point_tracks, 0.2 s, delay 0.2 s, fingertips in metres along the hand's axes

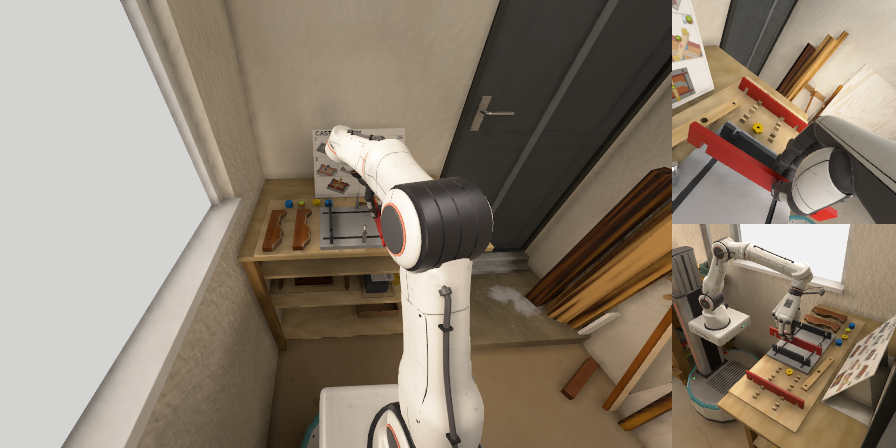R 153 -38 797, 0 76 65, 100 -3 3, 4, tips 21 53 177, 34 78 178, 8 79 178, -14 58 83, -30 58 75. Camera 601, 0 -76 -65
0: (382.7, 182.9, 0.719)
1: (374.8, 212.4, 0.797)
2: (381.4, 212.2, 0.798)
3 thumb: (0.021, 0.053, 0.177)
4 index: (0.034, 0.078, 0.178)
5 middle: (0.008, 0.079, 0.178)
6 ring: (-0.014, 0.058, 0.083)
7 little: (-0.030, 0.058, 0.075)

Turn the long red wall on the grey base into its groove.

0: (384.9, 164.4, 0.671)
1: (377.0, 198.1, 0.748)
2: (382.5, 197.3, 0.752)
3 thumb: (0.025, 0.085, 0.164)
4 index: (0.031, 0.062, 0.172)
5 middle: (0.007, 0.065, 0.171)
6 ring: (-0.015, 0.060, 0.080)
7 little: (-0.031, 0.059, 0.072)
